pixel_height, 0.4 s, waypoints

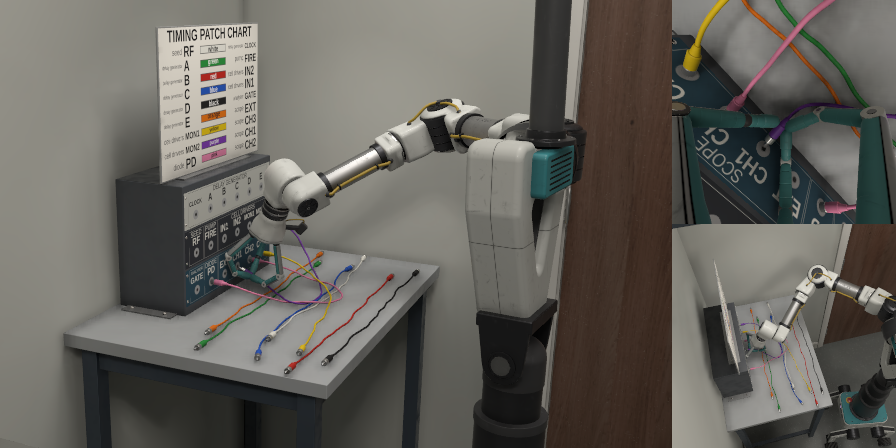R -189 657 1887, -31 91 26, -12 24 -96, 6, tips 0 -13 168, 4 6 165, -5 6 166. Base. Camera 656, 1 26 97, 100 -2 0

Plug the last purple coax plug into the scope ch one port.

R245280009500500501494t500509496i495494497m506491495 B500500500
